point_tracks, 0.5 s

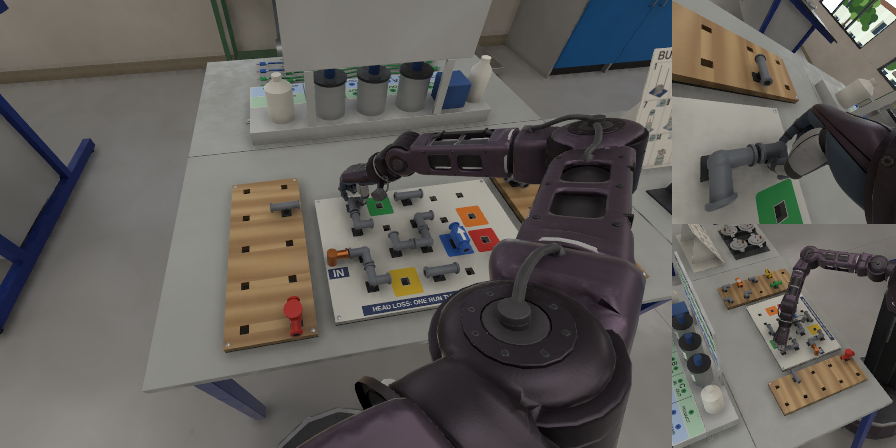R 39 -55 717, -1 61 79, -82 -46 34, 13, tips 13 21 105, 12 56 105, 6 37 60, -8 34 53, -17 33 47. Base. Head -40 52. Camera 562, 0 -62 -78
0: (354.8, 160.1, 0.622)
1: (357.5, 202.6, 0.712)
2: (345.8, 196.6, 0.723)
3: (0.013, 0.021, 0.105)
4: (0.012, 0.056, 0.105)
5: (0.006, 0.037, 0.060)
6: (-0.008, 0.034, 0.053)
7: (-0.017, 0.033, 0.047)
base: (0.000, 0.000, 0.000)
head: (-0.692, 0.900)

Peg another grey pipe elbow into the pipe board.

0: (354.9, 162.0, 0.626)
1: (357.3, 203.9, 0.716)
2: (346.1, 198.1, 0.727)
3: (0.013, 0.020, 0.105)
4: (0.012, 0.055, 0.105)
7: (-0.018, 0.033, 0.048)
base: (0.000, 0.000, 0.001)
